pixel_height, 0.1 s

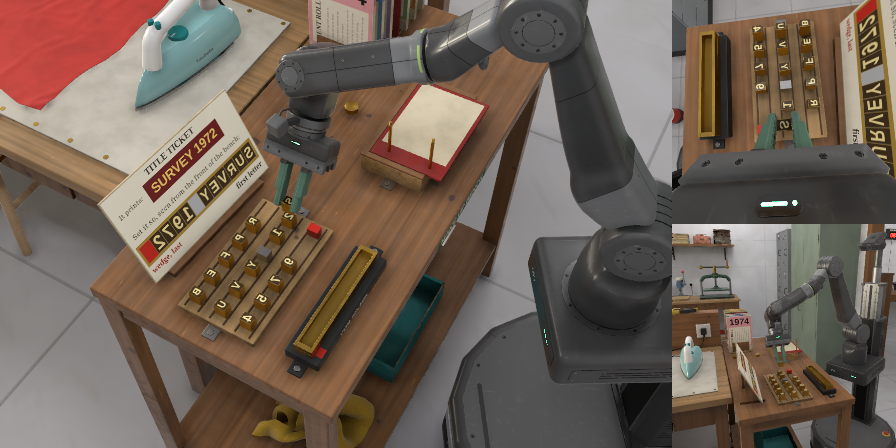R -85 1037 823, -25 85 -47, -87 2 50, 20. Base. Camera 1124, -1 80 60, 100 1 0

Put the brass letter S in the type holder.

R315213092498499497492 B500500500
